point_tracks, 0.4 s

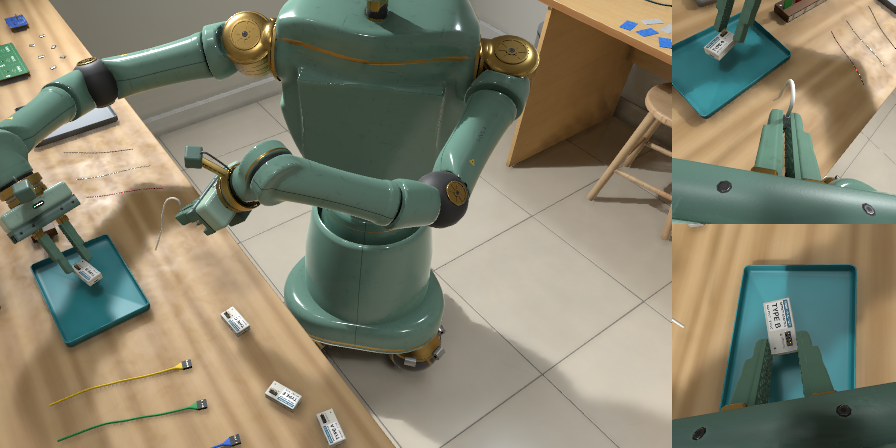R -431 61 995, 50 83 25, -63 55 -56, 24. L -241 -15 970, -73 27 63, 33 -67 67, 5. Camera 809, 1 -71 -70
0: (29.1, 198.8, 0.965)
1: (85.9, 252.0, 1.007)
2: (63.0, 267.3, 0.983)
10: (231.9, 191.3, 0.895)
11: (189.5, 208.7, 0.979)
12: (182.0, 218.8, 0.962)

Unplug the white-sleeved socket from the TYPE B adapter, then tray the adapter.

0: (34.0, 214.1, 0.988)
1: (82.8, 270.0, 1.023)
2: (72.5, 276.9, 1.012)
10: (230.6, 222.0, 0.953)
11: (191.2, 236.1, 1.038)
12: (185.0, 243.9, 1.024)
